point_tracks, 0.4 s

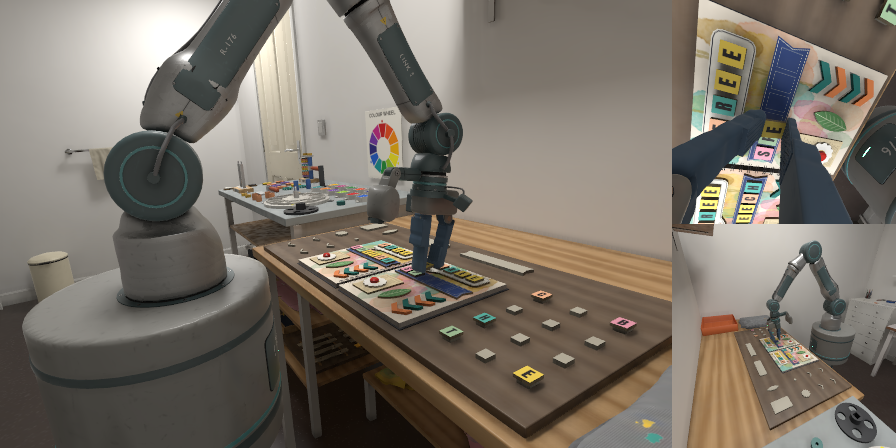R 166 80 741, -7 99 15, -87 1 -49, 24. Camera 319, -7 -97 -23
0: (426.6, 202.7, 0.723)
1: (428.7, 263.2, 0.752)
2: (411.3, 264.7, 0.730)

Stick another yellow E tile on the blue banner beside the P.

0: (427.1, 204.6, 0.721)
1: (428.4, 265.2, 0.749)
2: (412.7, 266.6, 0.730)
